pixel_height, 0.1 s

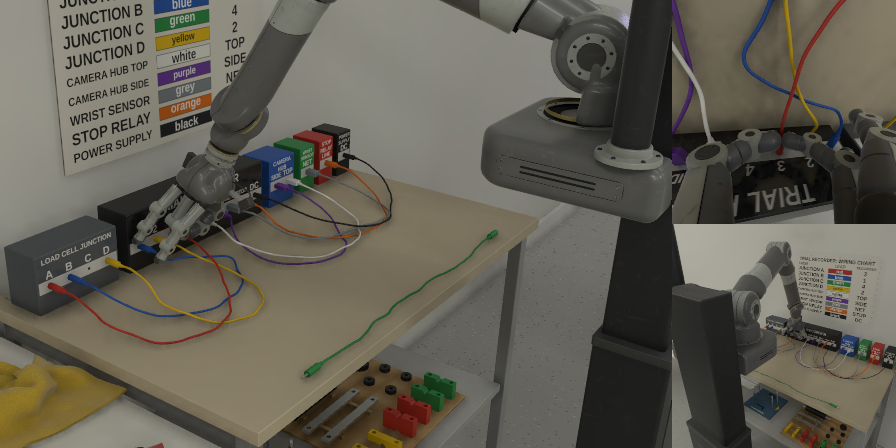R -270 709 1560, -40 92 5, -52 -18 -83, 0, tips 0 -16 159, 30 93 177, 0 7 162, -30 93 177. Base. Camera 761, 1 40 92, 100 -3 0

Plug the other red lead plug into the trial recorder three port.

R183235052500500500505t500496500i500499500m500503500r500500500 B500500500
